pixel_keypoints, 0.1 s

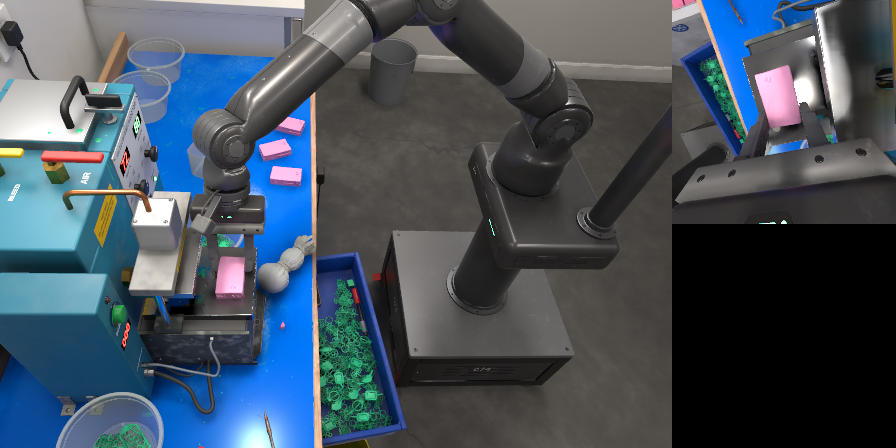R -175 65 824, -6 84 54, -100 -2 -8, 44. Camera 856, 8 -62 -78

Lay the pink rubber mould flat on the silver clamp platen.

R392467503418557503374557502
